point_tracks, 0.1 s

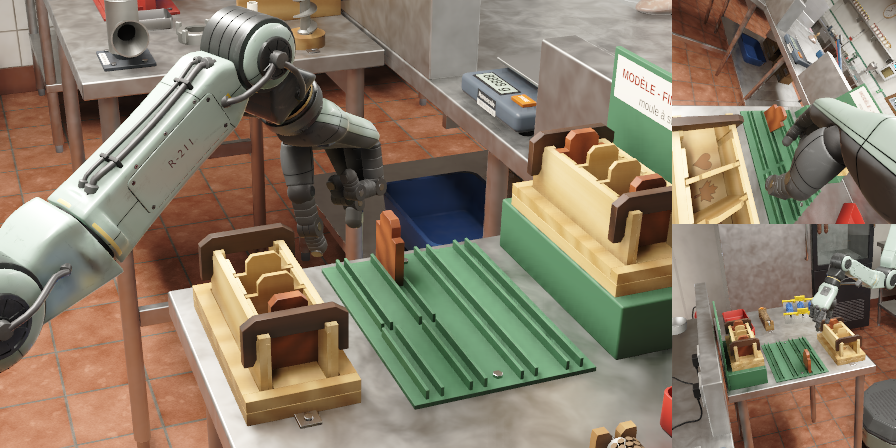R 0 2 1231, 15 93 35, 52 -37 77, 35, tips 20 19 149, 20 93 150, 8 53 89, -13 48 80. Base. Camera 694, 0 -89 -45
0: (318.0, 120.2, 1.189)
1: (321.3, 234.3, 1.210)
2: (347.4, 215.7, 1.252)
3: (0.020, 0.019, 0.149)
4: (0.020, 0.093, 0.150)
5: (0.008, 0.053, 0.089)
6: (-0.013, 0.048, 0.080)
base: (0.000, 0.000, 0.000)

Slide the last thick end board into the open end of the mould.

0: (336.3, 114.9, 1.225)
1: (348.3, 224.5, 1.249)
2: (360.0, 204.0, 1.296)
4: (0.020, 0.094, 0.150)
5: (0.008, 0.052, 0.089)
6: (-0.013, 0.048, 0.079)
